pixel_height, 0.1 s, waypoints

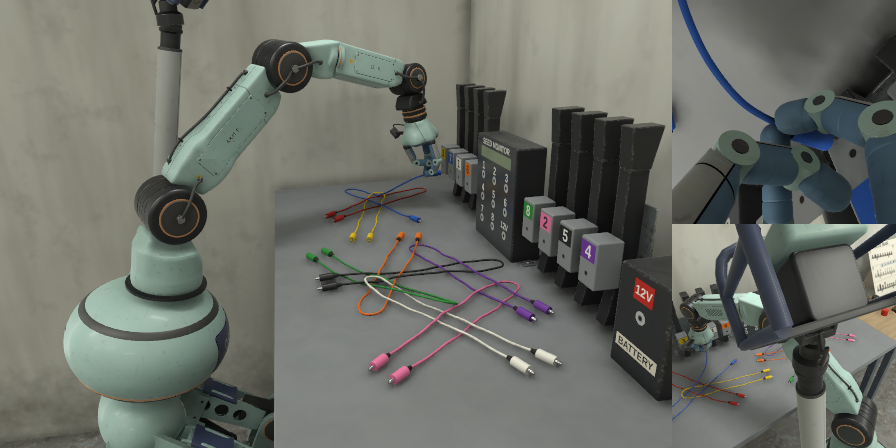R 221 356 1349, 21 98 2, 97 -21 13, 13, tips 0 28 103, 8 -1 135, -8 -1 135. Base. Camera 447, -2 33 94, 100 6 0

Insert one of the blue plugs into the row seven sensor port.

R431173094500498501501t500501500i484498490m516498490 B500500500
